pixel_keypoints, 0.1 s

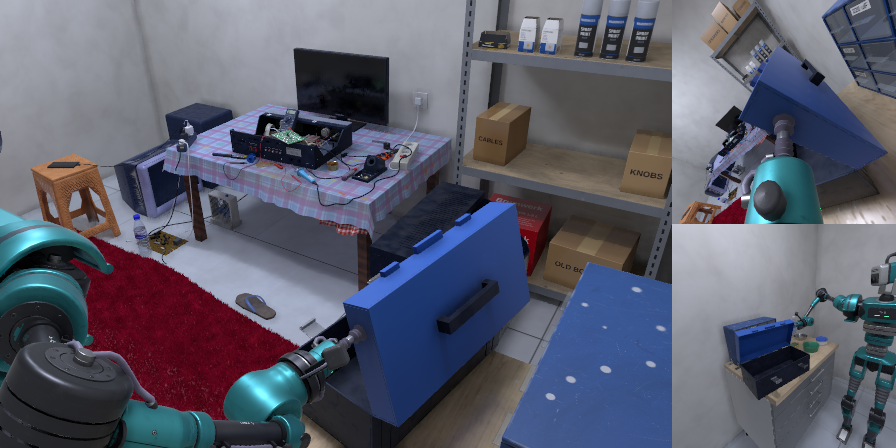R 34 155 786, 70 -38 60, 65 70 -31, 0. Camera 813, -4 -86 -50

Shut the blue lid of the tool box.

R448720526505646525515660522
